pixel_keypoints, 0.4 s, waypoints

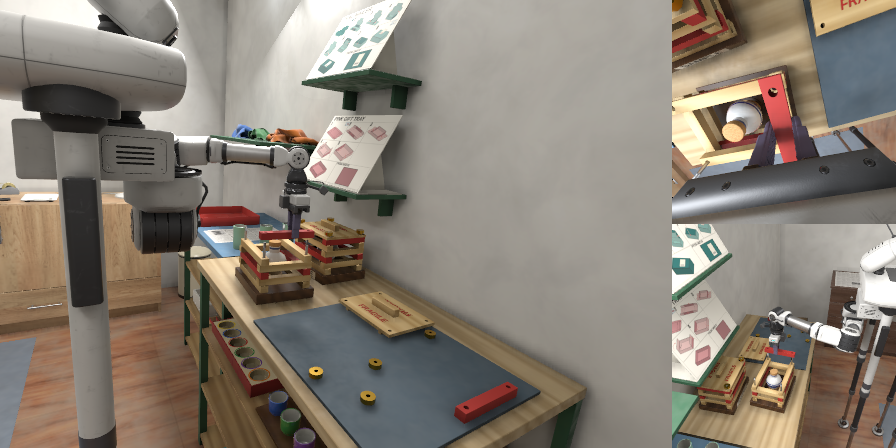R -128 26 1126, -9 97 22, 47 23 -85, 23. Base. Camera 490, 9 -97 -21

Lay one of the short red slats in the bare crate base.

R459456501454512498458516505 B500500500
